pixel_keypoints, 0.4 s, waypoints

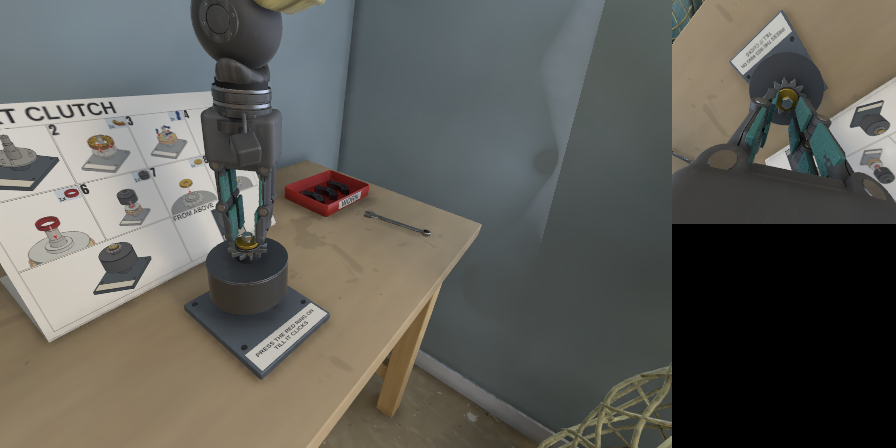R -119 -3 428, -10 86 51, -100 -9 -3, 25. Camera 375, 10 -86 -50

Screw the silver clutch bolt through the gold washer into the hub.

R402365495422492515392500474
